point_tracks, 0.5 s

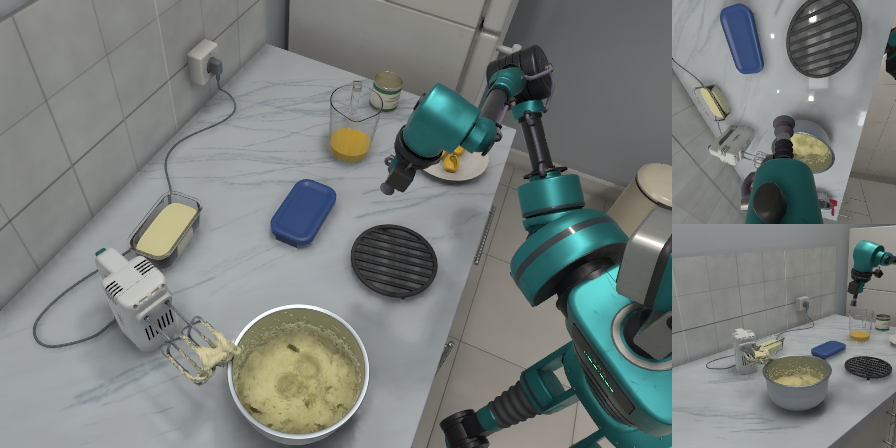R 83 -57 860, -31 48 82, 89 44 7, 40. Camera 892, 10 -63 -77
0: (418.7, 143.0, 0.762)
1: (369.9, 179.5, 0.858)
2: (402.8, 196.1, 0.862)

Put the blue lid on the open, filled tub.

0: (392.6, 146.6, 0.846)
1: (351.4, 173.8, 0.947)
2: (375.4, 197.3, 0.942)
